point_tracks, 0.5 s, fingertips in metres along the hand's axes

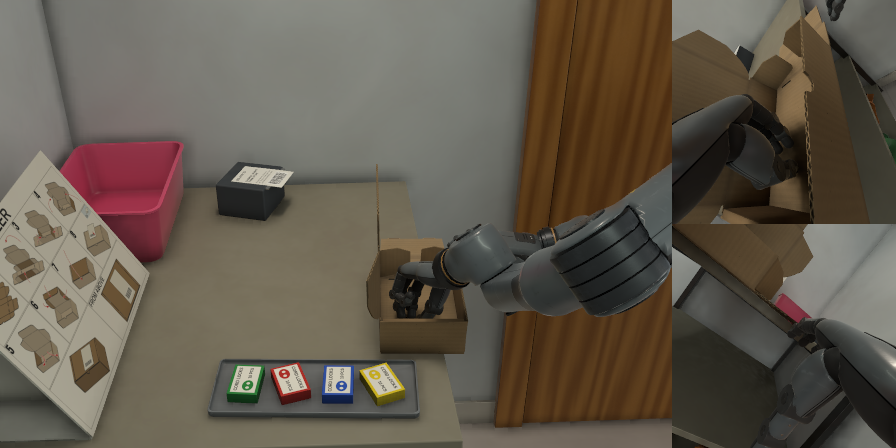R 287 106 1532, -60 68 42, -80 -54 -27, 96, tips 17 -28 114, 31 121 113, 6 122 115, -20 122 111. L 129 157 1280, -28 87 41, 42 50 -76, 16, tips 17 -30 123, 25 -62 124, 6 -64 125, -13 -40 67. Base. Camera 1577, -3 -87 -50
0: (520.2, 235.8, 1.481)
1: (499.5, 290.8, 1.547)
2: (456.3, 260.8, 1.516)
3 thumb: (0.017, -0.028, 0.114)
4 index: (0.031, 0.121, 0.113)
5 middle: (0.006, 0.122, 0.115)
6 ring: (-0.020, 0.122, 0.111)
10: (436.1, 256.0, 1.231)
11: (417.5, 323.2, 1.267)
12: (406.9, 310.5, 1.294)
13 thumb: (0.017, -0.030, 0.123)
14 index: (0.025, -0.062, 0.124)
15 middle: (0.006, -0.064, 0.125)
16 ring: (-0.013, -0.040, 0.067)
base: (0.000, 0.000, 0.000)

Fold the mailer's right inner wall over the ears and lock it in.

0: (499.6, 232.7, 1.481)
1: (476.8, 287.1, 1.547)
2: (435.0, 255.2, 1.513)
3 thumb: (0.017, -0.032, 0.109)
4 index: (0.032, 0.125, 0.111)
5 middle: (0.006, 0.127, 0.111)
6 ring: (-0.020, 0.127, 0.107)
10: (435.7, 265.5, 1.236)
11: (420.6, 335.3, 1.264)
12: (405.8, 318.1, 1.303)
13 thumb: (0.020, -0.022, 0.125)
14 index: (0.026, -0.072, 0.126)
